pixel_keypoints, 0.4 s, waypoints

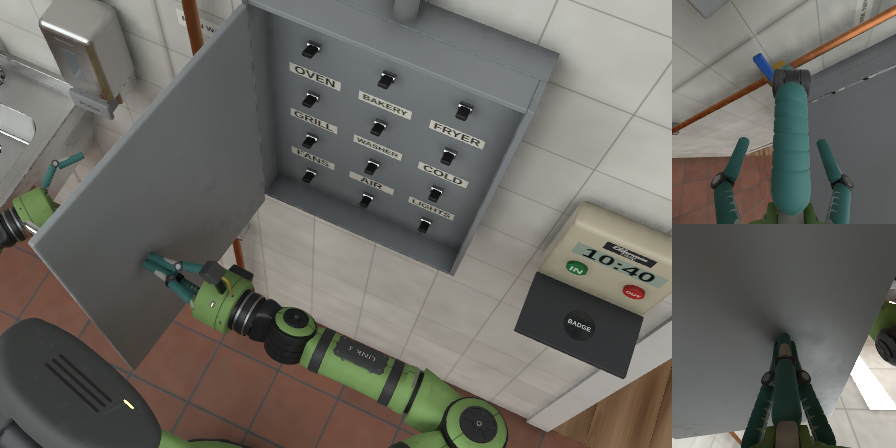R -267 57 1135, -88 -44 17, -42 90 12, 2. L -433 -75 1423, 84 -47 25, 3 -42 -91, 102. Camera 2350, 4 -41 -91

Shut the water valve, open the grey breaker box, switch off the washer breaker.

R449585523409490540401501541 L203483500
